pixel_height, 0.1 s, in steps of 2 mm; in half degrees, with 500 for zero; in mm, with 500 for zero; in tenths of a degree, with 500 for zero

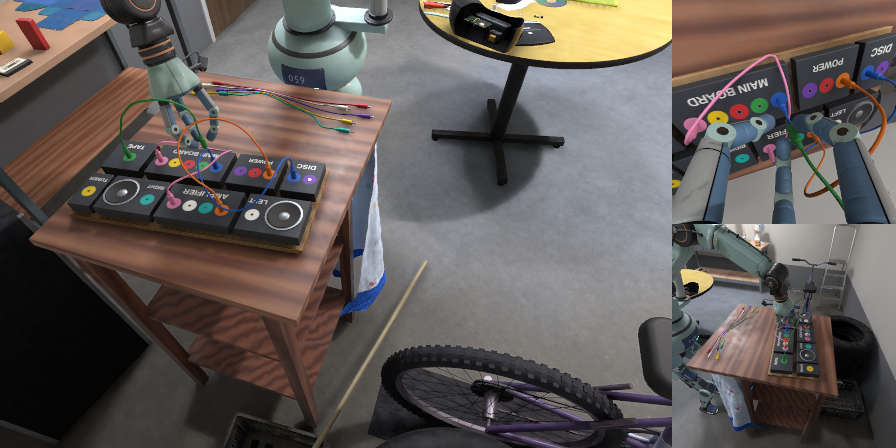R -295 491 637, 22 94 -25, 56 -33 -76, 24, tips 0 -20 147, 17 10 147, -18 10 147. Base. Camera 1478, -4 77 63, 100 5 0

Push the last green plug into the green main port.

R200136497500500500501t500501500i500500500m501500500 B500500500
